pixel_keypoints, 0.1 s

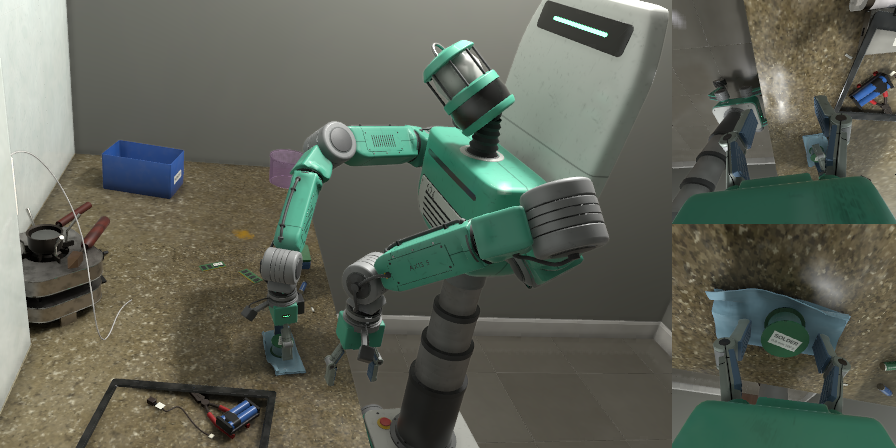R -123 277 1426, -3 86 50, -29 -49 82, 75. L 28 284 1148, -14 89 44, -95 1 -32, 70. Base. Camera 916, 13 -89 -44

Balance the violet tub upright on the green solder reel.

R447597491452679493443642490 L524647500
